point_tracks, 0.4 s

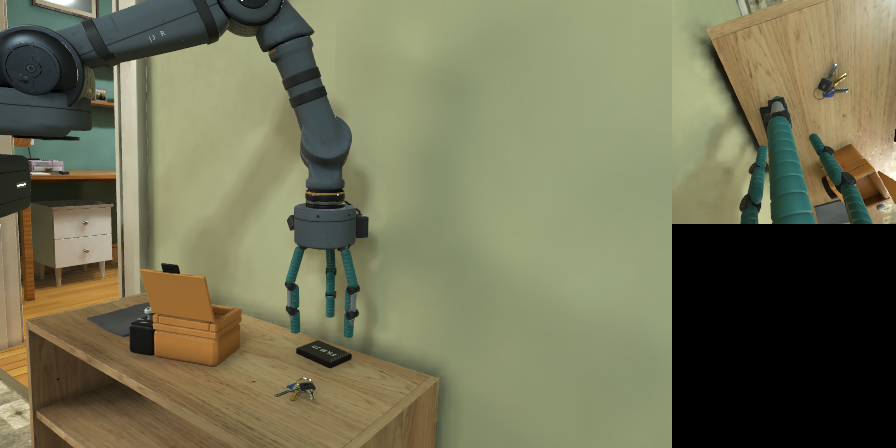R -19 165 795, -1 98 19, -17 19 -97, 86. Camera 351, 4 -99 -14
0: (324.0, 252.0, 0.772)
1: (329.4, 309.4, 0.847)
2: (317.3, 333.9, 0.744)

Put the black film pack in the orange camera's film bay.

0: (323.4, 262.7, 0.784)
1: (330.6, 318.0, 0.858)
2: (316.2, 343.7, 0.756)
